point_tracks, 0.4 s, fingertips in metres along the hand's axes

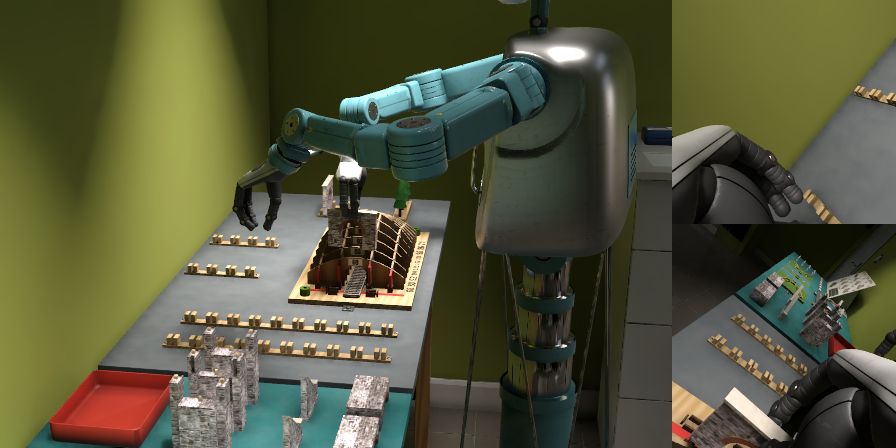R 34 -24 2156, 0 96 29, -30 27 -92, 5, tips 16 35 124, 24 55 126, 7 55 125. L -147 -2 1978, 0 95 31, 94 11 -33, 14, tips 15 -32 124, 24 -62 125, 7 -61 126. Base. Camera 817, 0 -95 -31
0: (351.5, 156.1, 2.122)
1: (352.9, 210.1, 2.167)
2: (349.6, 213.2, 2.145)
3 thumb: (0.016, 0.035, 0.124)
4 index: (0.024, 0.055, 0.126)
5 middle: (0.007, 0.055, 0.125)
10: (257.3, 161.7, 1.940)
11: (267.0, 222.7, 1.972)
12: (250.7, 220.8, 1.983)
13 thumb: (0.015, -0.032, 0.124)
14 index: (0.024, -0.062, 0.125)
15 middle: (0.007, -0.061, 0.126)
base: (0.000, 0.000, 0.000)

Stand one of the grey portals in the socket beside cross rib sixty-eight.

0: (351.6, 188.0, 2.090)
1: (352.1, 242.3, 2.135)
2: (350.6, 245.3, 2.116)
3 thumb: (0.018, 0.051, 0.119)
4 index: (0.022, 0.047, 0.123)
5 middle: (0.006, 0.048, 0.122)
10: (257.4, 161.6, 1.940)
11: (267.2, 222.7, 1.972)
12: (250.7, 220.8, 1.983)
15 middle: (0.007, -0.062, 0.126)
